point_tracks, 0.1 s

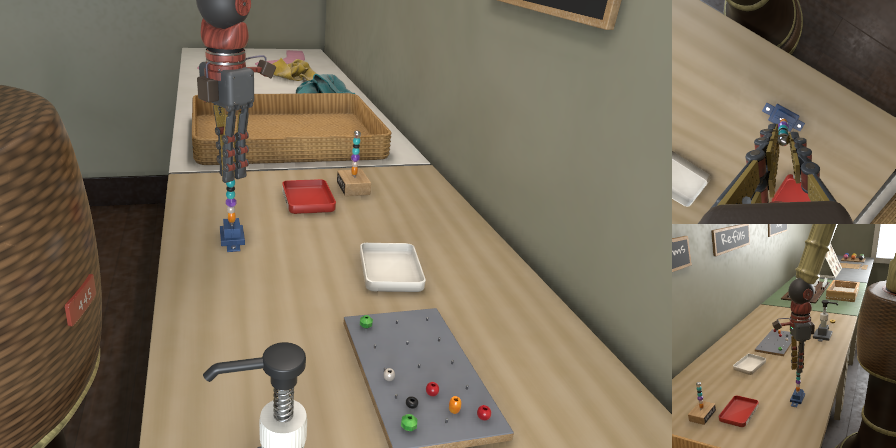R -189 -101 1000, -5 88 47, -69 -37 62, 14. Camera 531, 5 -88 -47
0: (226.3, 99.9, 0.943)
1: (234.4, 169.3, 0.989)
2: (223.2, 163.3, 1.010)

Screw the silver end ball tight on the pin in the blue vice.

0: (225.8, 99.9, 0.943)
1: (231.6, 168.1, 0.993)
2: (226.1, 164.4, 1.007)
